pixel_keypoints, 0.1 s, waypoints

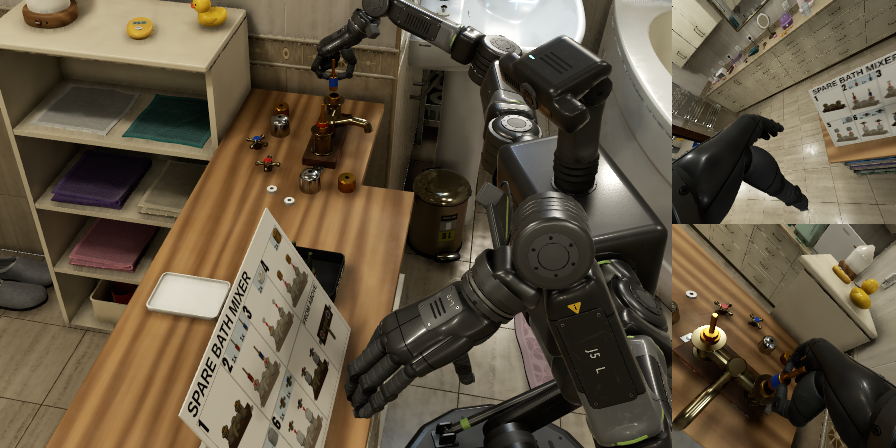R -6 -351 1842, -2 78 63, -100 -2 0, 8, tips 18 31 106, 18 62 108, 7 45 62, -10 42 56, -22 41 51. L 79 163 784, -2 77 64, 99 -9 14, 96, tips 15 12 123, 21 -106 124, 4 -106 125, -13 -107 122, -28 -104 102. Base. Camera 1838, 2 -77 -64

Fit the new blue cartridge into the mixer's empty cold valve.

R498219504501288504493287504t500505498i501494497m500499501r500500500l500500500 L584613499628724499520744500 B500500500
